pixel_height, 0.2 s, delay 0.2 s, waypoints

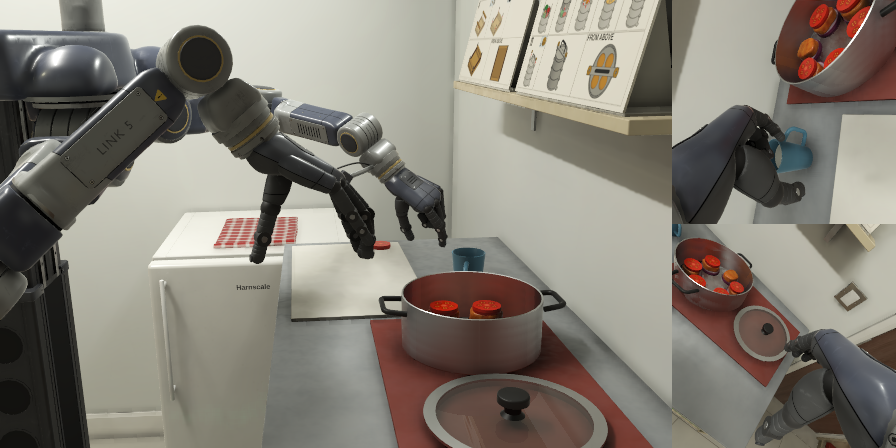R -35 219 738, 0 100 0, 98 0 22, 96, tips 15 -12 123, 21 106 124, 4 106 125, -13 107 122, -28 104 102. L 165 361 1276, 23 94 26, -74 0 67, 39, tips 15 -10 125, 15 -84 125, 6 -44 74, -10 -40 66, -21 -39 59. Base. Camera 490, -1 25 97, 100 2 0

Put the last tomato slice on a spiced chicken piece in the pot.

R309248271499500499500t500500500 L408231112500501500501t500500500i500500500m500500498r500500500l500500499 B500500500
